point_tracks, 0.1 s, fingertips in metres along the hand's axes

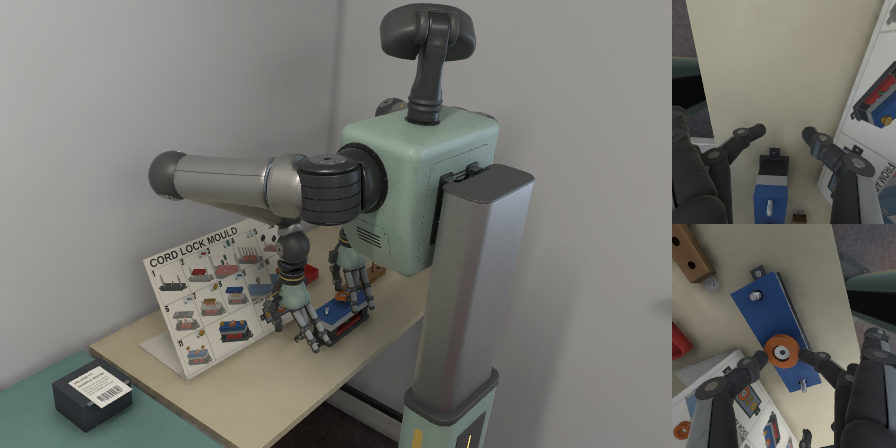R 22 177 1699, -9 89 45, 55 42 -72, 33, tips 0 -28 145, 23 92 138, 0 24 146, -23 83 142. L -115 260 1559, -8 90 44, -80 -32 51, 42, tips 0 30 145, 23 -102 129, 0 -29 147, -23 -100 131. Base. Camera 1018, 8 -90 -44
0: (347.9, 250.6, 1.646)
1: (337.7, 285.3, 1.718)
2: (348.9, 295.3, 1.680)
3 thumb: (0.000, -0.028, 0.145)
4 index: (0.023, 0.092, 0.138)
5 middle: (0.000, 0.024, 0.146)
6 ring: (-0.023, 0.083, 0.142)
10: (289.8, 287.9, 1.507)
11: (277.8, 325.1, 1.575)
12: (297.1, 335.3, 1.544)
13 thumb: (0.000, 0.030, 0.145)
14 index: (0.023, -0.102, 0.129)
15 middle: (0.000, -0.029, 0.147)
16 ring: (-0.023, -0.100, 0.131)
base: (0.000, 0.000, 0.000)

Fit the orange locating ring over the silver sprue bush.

0: (347.9, 252.3, 1.647)
1: (338.8, 287.8, 1.716)
2: (347.8, 295.8, 1.685)
3 thumb: (0.000, -0.023, 0.144)
4 index: (0.023, 0.091, 0.139)
5 middle: (0.000, 0.017, 0.144)
10: (289.7, 287.9, 1.507)
11: (277.7, 325.1, 1.575)
12: (297.1, 335.4, 1.544)
13 thumb: (0.000, 0.031, 0.145)
14 index: (0.023, -0.102, 0.130)
16 ring: (-0.023, -0.103, 0.128)
